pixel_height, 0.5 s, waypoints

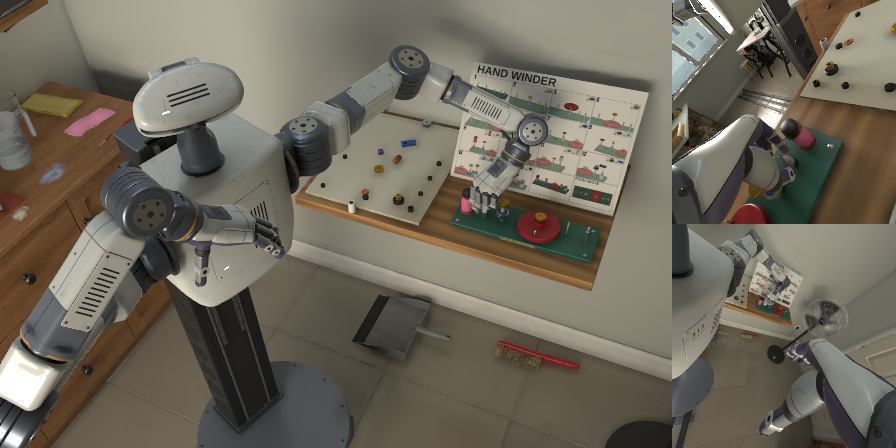R -219 728 678, -1 100 0, 83 0 56, 96, tips 15 -12 123, 21 106 124, 4 106 125, -13 107 122, -28 104 102. L 263 1143 1197, -4 100 -2, 86 4 51, 11, tips 15 -28 124, 15 -65 126, 7 -43 68, -10 -40 61, -22 -40 55. Base. Camera 1186, -6 70 71, 100 9 0

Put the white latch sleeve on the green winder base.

R235260458 L477187103502500501499t500499500i500500500m500500506r500500503l501500503 B500500500
